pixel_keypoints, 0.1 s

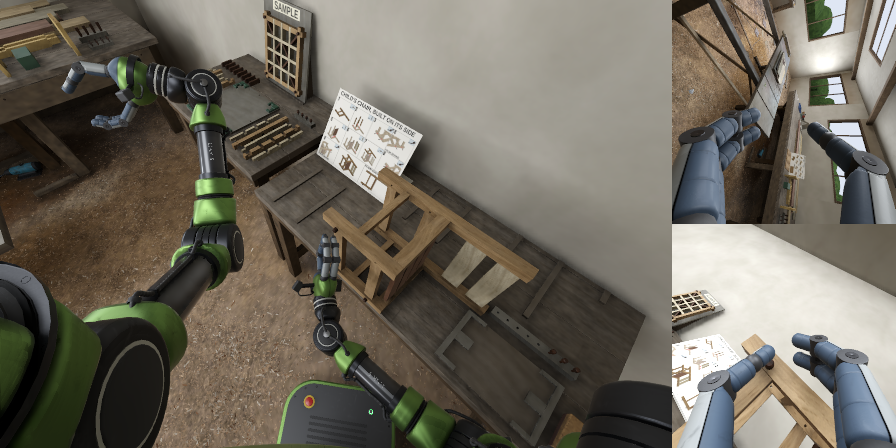R -25 44 723, 6 -100 -5, 34 7 -94, 19, tips 0 -19 146, 12 17 147, -12 17 146. L -517 -248 584, -92 38 6, -32 -67 -67, 51, tips 0 35 145, 12 -34 146, -12 -34 147. Base. Head 8 55. Camera 1700, 0 -57 -82

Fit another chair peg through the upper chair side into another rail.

R487594486489524480493527490t500500500i500501500m500500500 L293283509225291500259345506t500500500i500500500m500500500
